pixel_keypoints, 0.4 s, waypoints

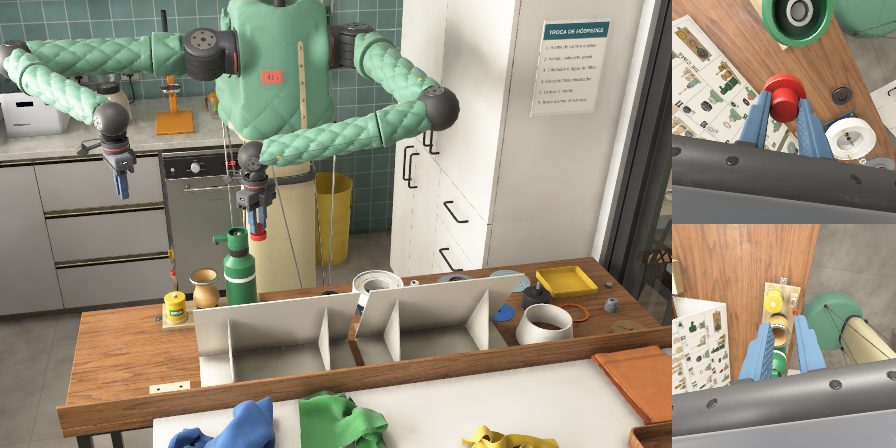R -573 -85 1915, -1 88 48, -55 -41 73, 22. L -218 6 1992, 0 88 48, 60 -38 71, 27. Base. Camera 2081, 1 -88 -48

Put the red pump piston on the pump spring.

R281390500290456500285447500 L400423511406477510397485513 B500500500
